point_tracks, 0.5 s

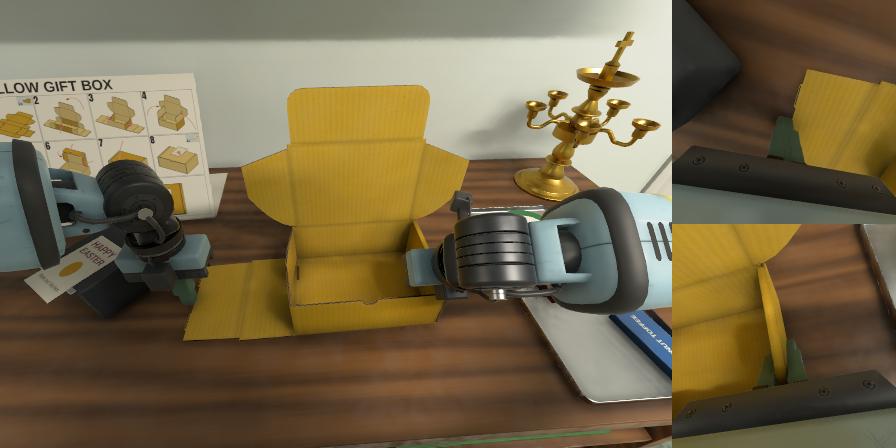R 150 84 499, -5 26 96, 100 -6 7, 9. L -248 122 491, -2 75 66, 100 -5 8, 0. Base. Head -8 41. Camera 428, 0 -75 -66
0: (453.3, 263.3, 0.383)
1: (414.1, 272.8, 0.498)
2: (430.8, 271.6, 0.500)
10: (161.1, 245.6, 0.412)
11: (194.0, 295.1, 0.492)
12: (181.6, 295.9, 0.490)
base: (0.000, 0.000, 0.000)
head: (-0.145, 0.722)

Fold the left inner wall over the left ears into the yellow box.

0: (452.8, 266.2, 0.388)
1: (414.7, 274.5, 0.503)
2: (430.0, 273.4, 0.505)
10: (141.4, 236.0, 0.399)
11: (192.9, 286.0, 0.477)
12: (181.0, 288.4, 0.478)
